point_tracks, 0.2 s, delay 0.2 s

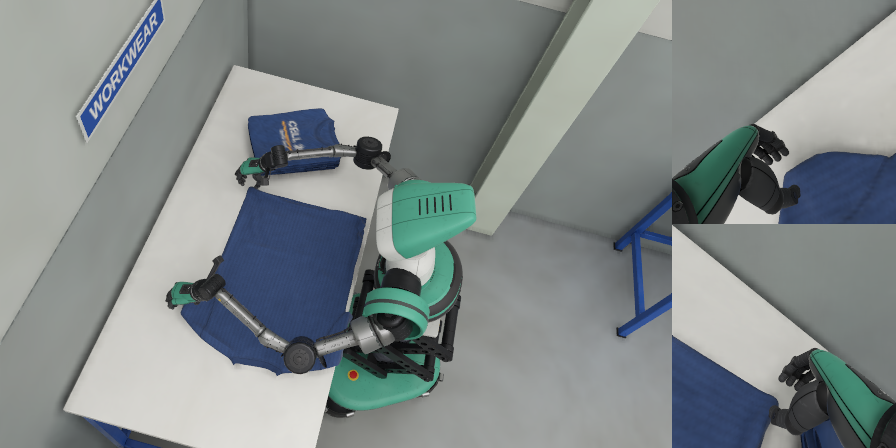R -322 -149 2095, -12 52 85, -96 -28 4, 37, tips 15 22 124, 21 72 125, 4 74 125, -12 74 122, -27 76 109. L -486 248 1833, -12 52 85, 97 26 -2, 44, tips 15 -17 124, 21 -76 126, 4 -76 126, -12 -77 121, -28 -79 109. Base. Camera 2623, 12 -52 -85
0: (248.3, 163.7, 1.993)
1: (256.0, 185.2, 2.094)
2: (241.5, 181.1, 2.096)
3: (0.015, 0.022, 0.124)
4: (0.021, 0.072, 0.125)
5: (0.004, 0.074, 0.125)
6: (-0.012, 0.074, 0.122)
7: (-0.027, 0.076, 0.109)
10: (182.2, 283.0, 1.732)
11: (195.8, 301.3, 1.833)
12: (176.9, 296.2, 1.834)
13: (0.015, -0.017, 0.124)
14: (0.021, -0.076, 0.126)
15: (0.004, -0.076, 0.126)
16: (-0.012, -0.077, 0.121)
17: (-0.028, -0.079, 0.109)
base: (0.000, 0.000, 0.000)

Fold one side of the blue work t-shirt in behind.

0: (247.9, 166.6, 2.008)
1: (255.4, 187.8, 2.109)
2: (241.2, 183.8, 2.111)
3: (0.015, 0.021, 0.125)
4: (0.021, 0.072, 0.126)
5: (0.004, 0.072, 0.126)
6: (-0.012, 0.073, 0.122)
7: (-0.027, 0.075, 0.109)
10: (181.3, 285.5, 1.749)
11: (194.7, 303.5, 1.850)
12: (176.0, 298.4, 1.852)
13: (0.015, -0.018, 0.124)
16: (-0.012, -0.078, 0.121)
